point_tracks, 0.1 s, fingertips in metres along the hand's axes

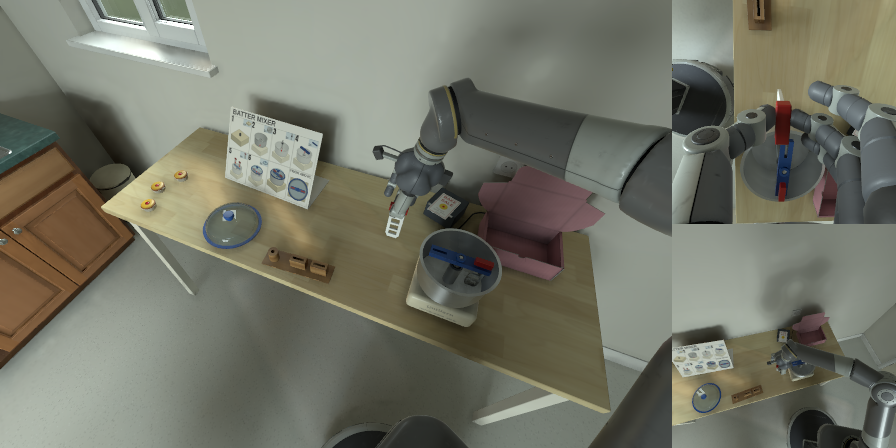R 151 -48 735, -16 50 85, 36 -77 53, 10, tips 0 -19 176, 30 33 178, 0 14 175, -30 32 178. Base. Head 48 51. Camera 909, 0 -63 -78
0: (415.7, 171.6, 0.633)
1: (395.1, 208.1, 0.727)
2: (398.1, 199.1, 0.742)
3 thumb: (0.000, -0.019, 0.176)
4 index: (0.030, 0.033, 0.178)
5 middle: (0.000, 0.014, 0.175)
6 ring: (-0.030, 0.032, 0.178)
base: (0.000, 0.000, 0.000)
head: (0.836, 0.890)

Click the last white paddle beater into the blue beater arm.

0: (440.7, 174.2, 0.628)
1: (417.2, 209.3, 0.724)
2: (419.0, 203.3, 0.735)
3 thumb: (0.000, 0.001, 0.168)
5 middle: (0.000, -0.008, 0.164)
